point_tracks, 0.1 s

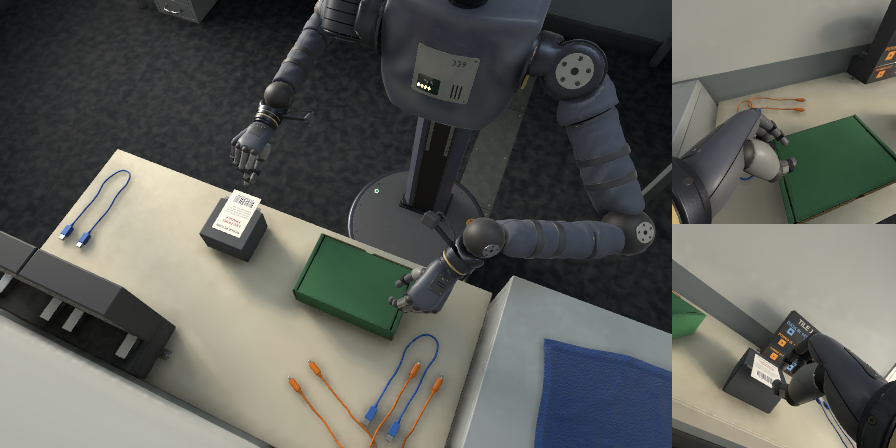R -210 -108 1147, -26 90 36, -31 28 -91, 7, tips 15 31 124, 16 63 125, 6 43 73, -10 40 65, -21 39 59. L 127 141 980, -45 20 87, 41 -82 39, 11, tips 15 -28 124, 15 -65 126, 7 -44 74, -10 -40 66, -22 -39 59. Base. Camera 1082, -4 -45 -89
0: (258.5, 130.7, 1.104)
1: (251.4, 177.5, 1.159)
2: (246.1, 179.6, 1.134)
3: (0.015, 0.031, 0.124)
4: (0.016, 0.063, 0.125)
5: (0.006, 0.043, 0.073)
6: (-0.010, 0.040, 0.065)
7: (-0.021, 0.039, 0.059)
10: (432.1, 286.5, 0.875)
11: (398.6, 284.6, 0.986)
12: (393.3, 297.7, 0.974)
13: (0.015, -0.028, 0.124)
14: (0.015, -0.065, 0.126)
15: (0.007, -0.044, 0.074)
16: (-0.010, -0.040, 0.066)
17: (-0.022, -0.039, 0.059)
base: (0.000, 0.000, 0.000)

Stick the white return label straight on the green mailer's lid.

0: (261.9, 139.0, 1.141)
1: (251.3, 185.8, 1.179)
2: (245.6, 186.3, 1.148)
3: (0.015, 0.027, 0.125)
4: (0.015, 0.066, 0.126)
5: (0.006, 0.044, 0.074)
6: (-0.010, 0.040, 0.066)
7: (-0.021, 0.039, 0.060)
10: (432.0, 286.5, 0.875)
11: (398.5, 284.6, 0.986)
12: (393.2, 297.7, 0.974)
13: (0.015, -0.029, 0.124)
14: (0.015, -0.065, 0.125)
15: (0.006, -0.044, 0.073)
16: (-0.010, -0.040, 0.065)
17: (-0.021, -0.039, 0.059)
